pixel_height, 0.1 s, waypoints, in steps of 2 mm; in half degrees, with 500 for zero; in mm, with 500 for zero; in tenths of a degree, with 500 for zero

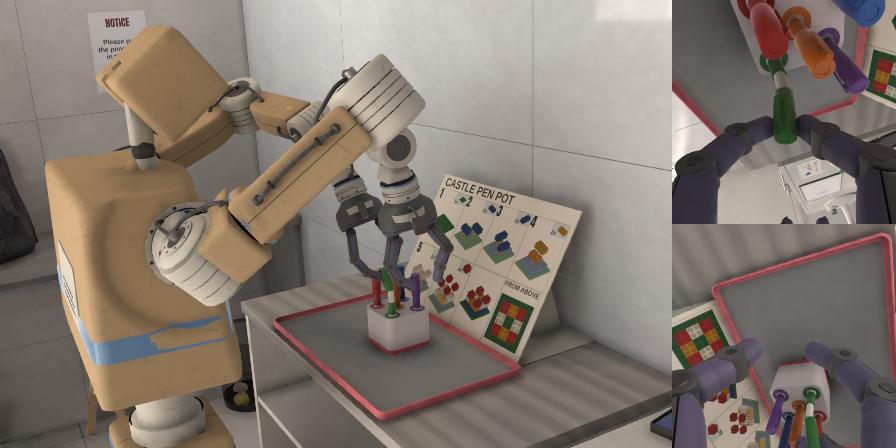R 113 432 1152, 20 98 10, -97 21 -12, 29, tips 0 -23 146, 0 23 146. L 55 471 1308, 31 89 -33, 93 -22 28, 11, tips 0 15 146, 0 -13 146. Base. Camera 1439, -2 27 96, 100 7 0

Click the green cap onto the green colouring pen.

R422277503500500501501t500499499i500501500 L384271482500500500489t500492497i500512495 B500500500
